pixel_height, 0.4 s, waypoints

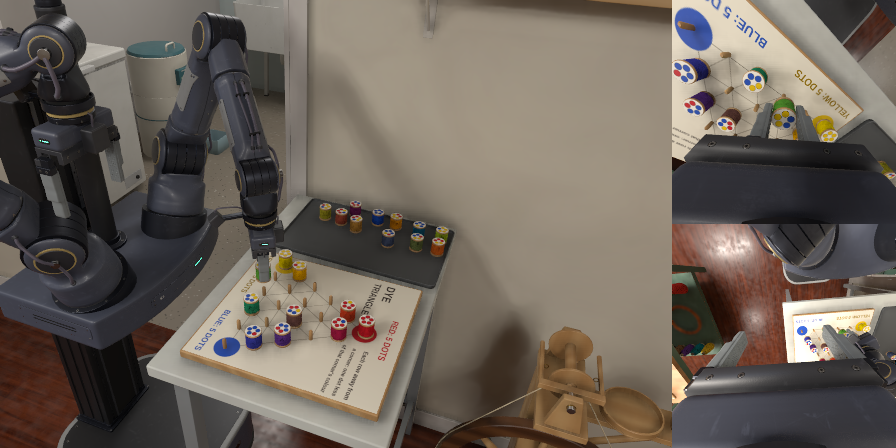R -368 420 716, 0 100 0, 35 0 94, 110. L -130 699 882, 1 100 1, -22 0 97, 32. Base. Camera 791, 2 55 84, 100 -4 0

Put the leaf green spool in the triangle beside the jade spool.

R090190370 L262271087499499500492 B500499500
